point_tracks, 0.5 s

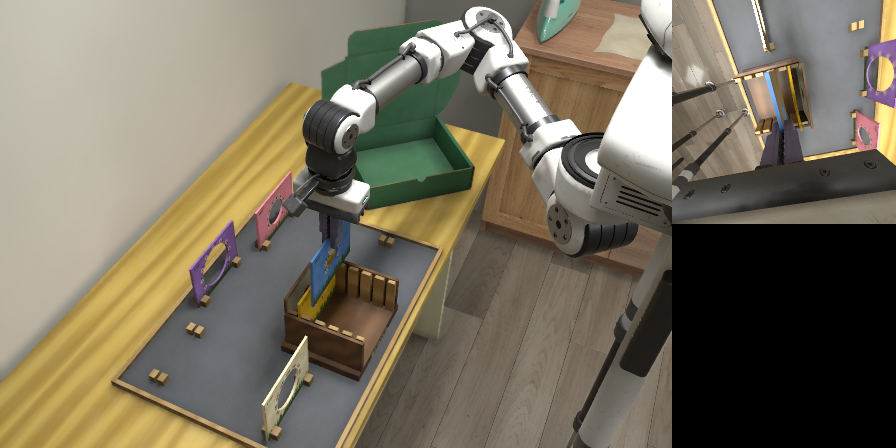R -8 24 1159, 0 72 69, -90 -30 31, 4. Base. Camera 1052, 0 -72 -69
0: (330.3, 181.6, 1.076)
1: (336.9, 239.7, 1.155)
2: (323.8, 235.2, 1.162)
base: (0.000, 0.000, 0.000)

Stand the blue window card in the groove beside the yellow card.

0: (329.7, 199.2, 1.100)
1: (335.4, 254.7, 1.180)
2: (324.5, 250.9, 1.186)
